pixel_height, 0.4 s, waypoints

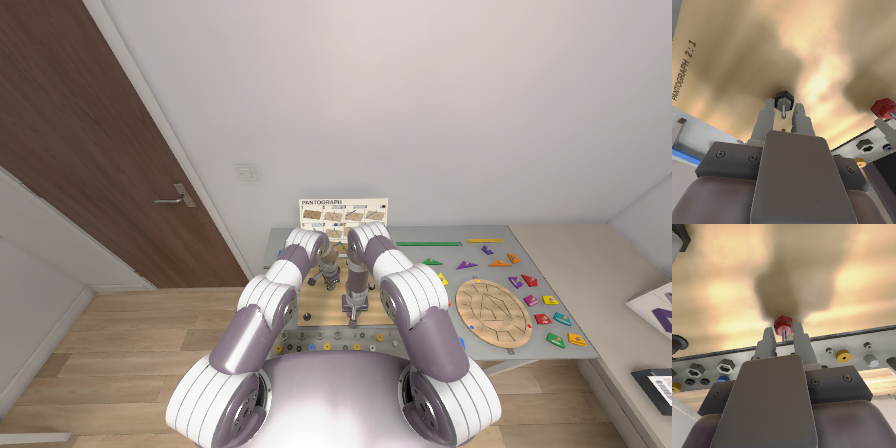R 70 916 344, 0 100 1, 100 0 2, 28. L -28 916 470, 0 100 1, 51 1 -86, 28. Base. Camera 955, 0 74 67, 100 0 0

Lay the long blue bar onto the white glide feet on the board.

R364317102500500500500 L315277078501475500503 B500500500
